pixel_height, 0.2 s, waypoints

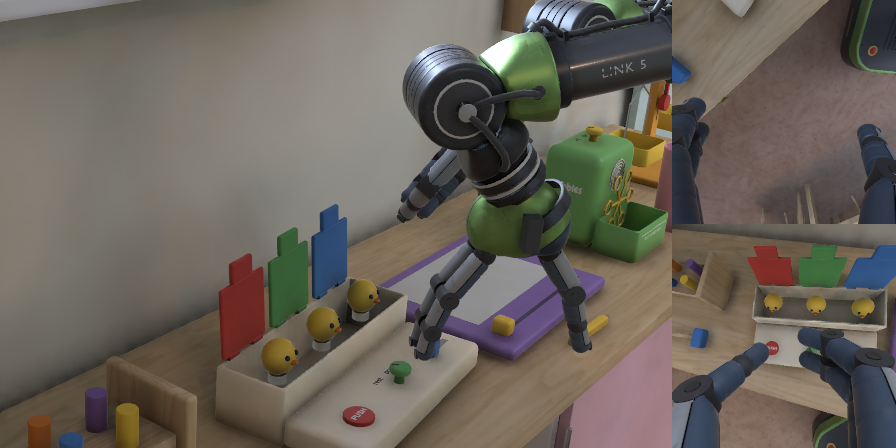R 114 417 1101, -54 83 11, 33 8 94, 25, tips 0 -22 146, 12 20 147, -12 20 147. L 184 464 898, 0 100 0, 99 0 14, 126, tips 0 75 145, 12 -74 147, -12 -74 147. Camera 688, 3 38 93, 100 -7 0

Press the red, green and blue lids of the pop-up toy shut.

R415202271500500500501t500500500i500501500m500501500 L500341220500500500500
